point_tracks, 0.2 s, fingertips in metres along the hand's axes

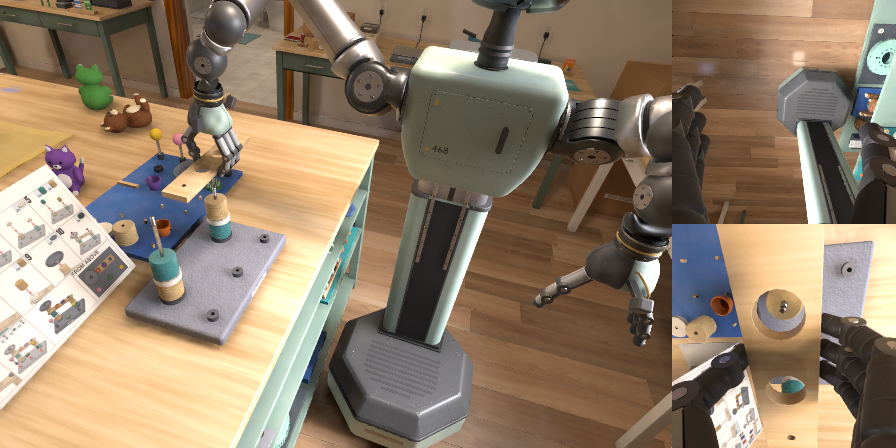R -286 -143 949, -16 75 64, 95 30 -12, 52, tips 0 -36 145, 23 34 147, 0 34 147, -23 34 147. L 419 148 686, -6 77 63, -94 -25 22, 126, tips 0 76 145, 23 -74 147, 0 -74 147, -23 -74 147. Base. Camera 1611, 7 -77 -63
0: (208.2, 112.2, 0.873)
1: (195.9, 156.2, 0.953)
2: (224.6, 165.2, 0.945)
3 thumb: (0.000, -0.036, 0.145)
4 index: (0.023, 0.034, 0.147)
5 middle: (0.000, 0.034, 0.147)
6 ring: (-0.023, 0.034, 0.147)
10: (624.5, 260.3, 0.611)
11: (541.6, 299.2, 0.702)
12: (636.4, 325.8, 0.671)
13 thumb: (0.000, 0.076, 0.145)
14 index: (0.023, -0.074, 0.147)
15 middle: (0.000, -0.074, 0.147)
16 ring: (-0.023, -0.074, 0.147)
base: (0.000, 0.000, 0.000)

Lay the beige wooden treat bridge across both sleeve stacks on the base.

0: (206.2, 110.7, 0.865)
1: (196.9, 156.1, 0.945)
2: (219.9, 163.3, 0.938)
3 thumb: (0.000, -0.008, 0.137)
4 index: (0.023, 0.018, 0.144)
5 middle: (0.000, 0.019, 0.144)
6 ring: (-0.023, 0.018, 0.144)
10: (624.7, 260.4, 0.611)
11: (541.8, 299.3, 0.702)
12: (636.6, 325.9, 0.671)
